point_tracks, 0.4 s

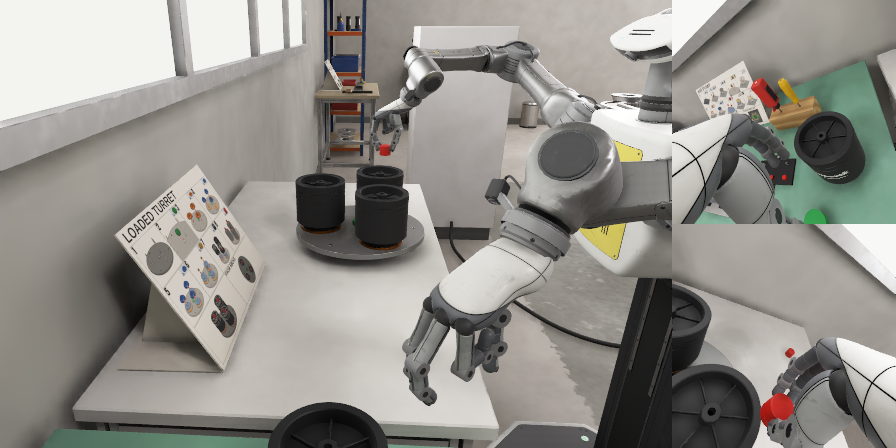R 147 -231 1433, 0 93 37, -83 -21 52, 23, tips 15 31 133, 27 70 135, 7 70 135, -11 47 60. L 126 153 504, 0 93 37, 87 -18 45, 71, tips 12 -8 134, 26 -94 135, 7 -94 136, -11 -44 71. Base. Camera 568, 0 -93 -38
0: (386.3, 104.0, 1.389)
1: (391.1, 146.2, 1.422)
2: (378.2, 144.4, 1.444)
3: (0.015, 0.031, 0.133)
4: (0.027, 0.070, 0.135)
5: (0.007, 0.070, 0.135)
6: (-0.011, 0.047, 0.060)
10: (467.5, 267.3, 0.459)
11: (487.6, 356.6, 0.524)
12: (421.4, 384.6, 0.483)
13: (0.012, -0.008, 0.134)
14: (0.026, -0.094, 0.135)
15: (0.007, -0.094, 0.136)
16: (-0.011, -0.044, 0.071)
base: (0.000, 0.000, 0.000)

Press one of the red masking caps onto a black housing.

0: (380.8, 112.0, 1.333)
1: (383.4, 155.4, 1.369)
2: (375.4, 153.8, 1.387)
3: (0.018, 0.064, 0.120)
4: (0.023, 0.052, 0.129)
5: (0.006, 0.054, 0.128)
10: (467.4, 269.1, 0.458)
11: (487.6, 358.2, 0.523)
12: (421.1, 386.5, 0.482)
13: (0.011, -0.008, 0.134)
14: (0.026, -0.095, 0.135)
15: (0.007, -0.094, 0.135)
16: (-0.011, -0.044, 0.070)
